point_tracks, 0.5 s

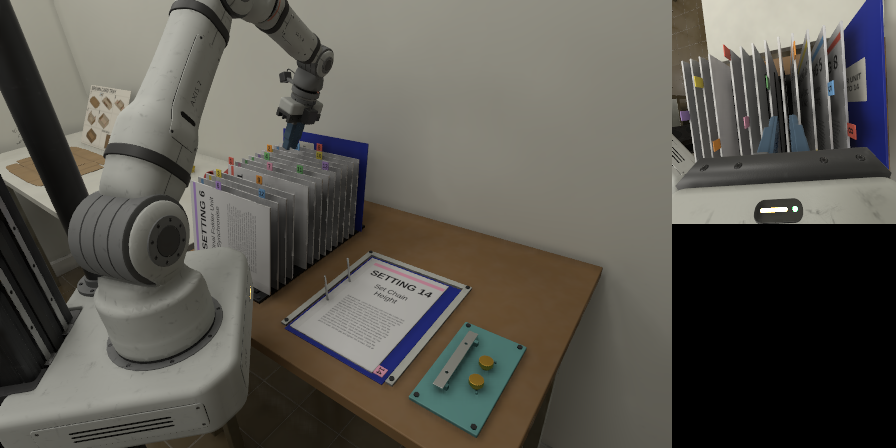R -119 -209 1110, -32 80 52, 64 -22 73, 14. Base. Camera 609, -8 -87 -49
0: (302.1, 99.5, 1.048)
1: (284.6, 143.5, 1.097)
2: (294.1, 142.4, 1.123)
base: (0.000, 0.000, 0.000)

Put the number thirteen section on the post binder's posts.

0: (302.4, 106.1, 1.054)
1: (284.9, 149.5, 1.103)
2: (294.2, 148.3, 1.128)
